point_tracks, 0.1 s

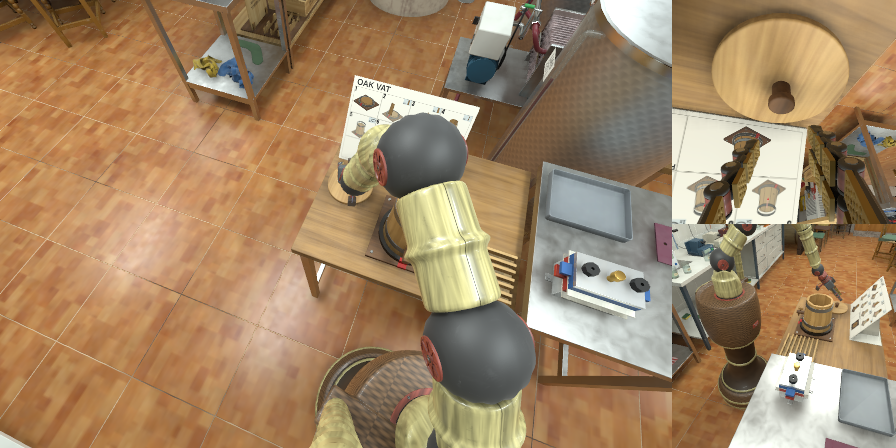R 53 -189 1062, 1 -27 96, -100 -1 1, 52. Base. Camera 1762, 0 -44 -90
0: (351.9, 172.2, 0.947)
1: (360.9, 168.2, 1.062)
2: (339.9, 168.0, 1.062)
base: (0.000, 0.000, 0.000)

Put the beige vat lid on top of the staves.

0: (351.9, 173.8, 0.955)
1: (360.8, 169.6, 1.070)
2: (340.0, 169.5, 1.070)
base: (0.000, 0.000, -0.001)
